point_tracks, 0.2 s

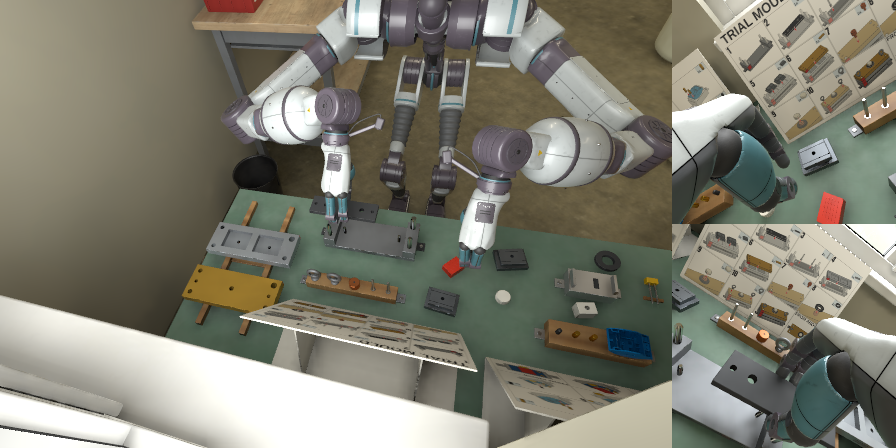R 20 -47 1001, 11 58 81, -26 80 -54, 46, tips 22 25 153, 34 92 155, 9 92 154. L 295 68 874, 11 56 82, 25 -81 52, 5, tips 22 -40 153, 24 -76 155, 8 -54 93. Base. Camera 925, -11 -56 -82
0: (337.7, 173.4, 0.904)
1: (345.7, 195.1, 1.019)
2: (339.4, 215.0, 0.983)
3: (0.022, 0.025, 0.153)
4: (0.034, 0.092, 0.155)
5: (0.009, 0.092, 0.154)
10: (475.2, 223.3, 0.775)
11: (465.6, 248.3, 0.880)
12: (464.7, 257.7, 0.867)
13: (0.022, -0.040, 0.153)
14: (0.024, -0.076, 0.155)
15: (0.008, -0.054, 0.093)
base: (0.000, 0.000, 0.000)

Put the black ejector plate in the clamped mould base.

0: (357.4, 176.8, 0.892)
1: (362.6, 200.6, 1.003)
2: (358.1, 216.3, 0.975)
3: (0.024, 0.050, 0.148)
4: (0.033, 0.079, 0.152)
5: (0.009, 0.079, 0.151)
10: (475.5, 222.9, 0.775)
11: (465.7, 247.9, 0.880)
12: (464.9, 257.4, 0.867)
14: (0.024, -0.077, 0.155)
